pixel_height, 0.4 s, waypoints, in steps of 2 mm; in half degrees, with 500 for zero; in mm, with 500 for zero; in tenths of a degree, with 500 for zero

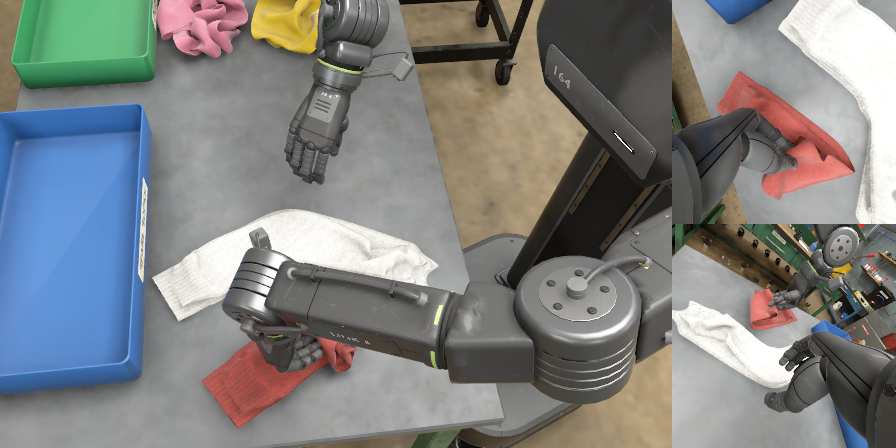R 7 705 536, 0 100 0, -43 0 -90, 40, tips 13 13 104, 17 66 105, 4 66 106, -10 66 102, -23 68 92. L -11 767 312, 63 71 33, 62 -71 33, 2, tips 12 -28 106, 19 -42 106, 4 -44 106, -11 -39 103, -23 -40 92. Base. Camera 1626, 3 85 53, 100 -3 0

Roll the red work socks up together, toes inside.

R325162461500500500501t500499500l500500500 L306332427501499497498t502481494i498509497m500505497r500500500l499500500
